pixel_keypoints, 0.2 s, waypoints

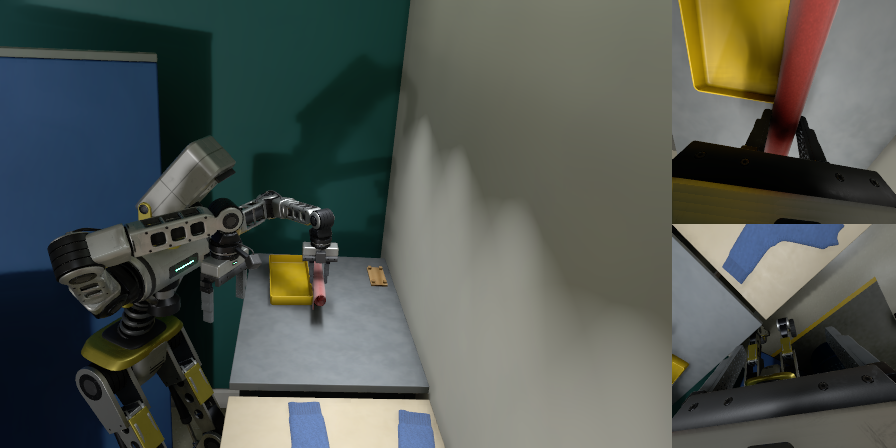R -243 176 1221, -8 93 37, -41 31 -86, 110. L -57 179 1804, -7 93 36, 99 4 9, 34. Base. Camera 930, 8 -93 -37

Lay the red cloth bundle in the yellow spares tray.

R389544500405599500371638499 L472512545476562544463561545 B500500500
